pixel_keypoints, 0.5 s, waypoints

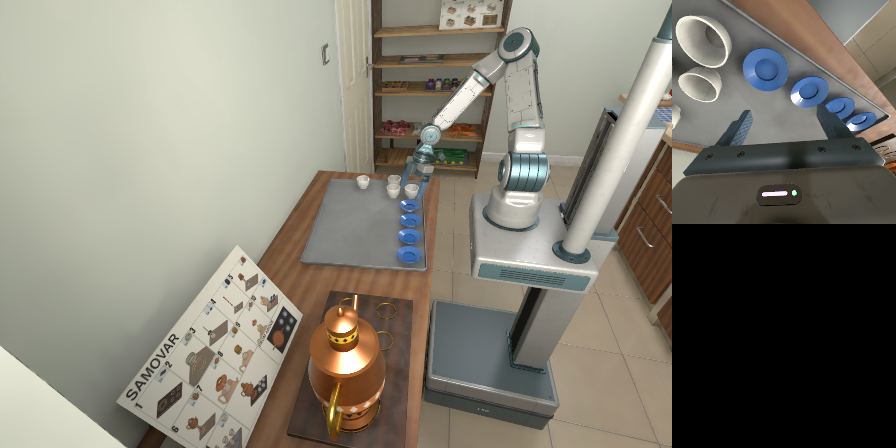R 295 -133 1300, -20 86 48, 44 51 -74, 93. Camera 827, -8 -79 -61

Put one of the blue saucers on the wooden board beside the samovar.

R583413542566445540582464542
